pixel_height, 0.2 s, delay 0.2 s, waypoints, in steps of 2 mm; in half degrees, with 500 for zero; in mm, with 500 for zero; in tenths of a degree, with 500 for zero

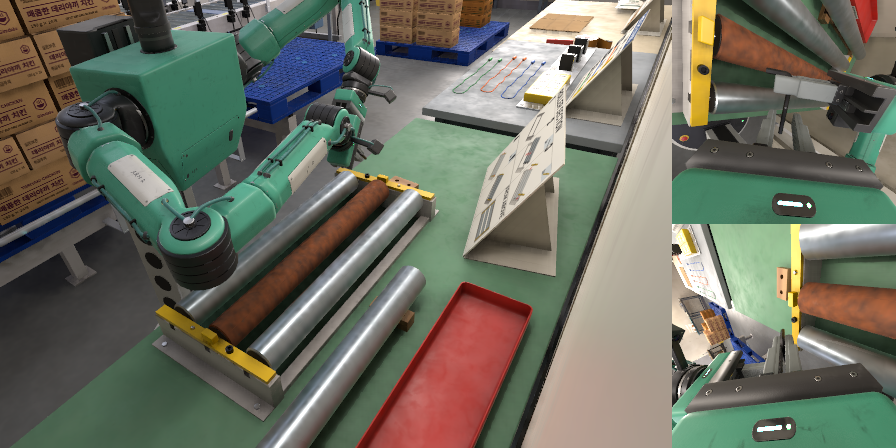R 22 508 961, 30 70 65, -28 72 -64, 5. L -20 492 985, -30 70 -64, -31 -71 -63, 24. Base. Camera 1517, -4 59 80, 100 6 0

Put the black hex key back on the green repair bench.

R357154505500501501495 L339147510 B500500500
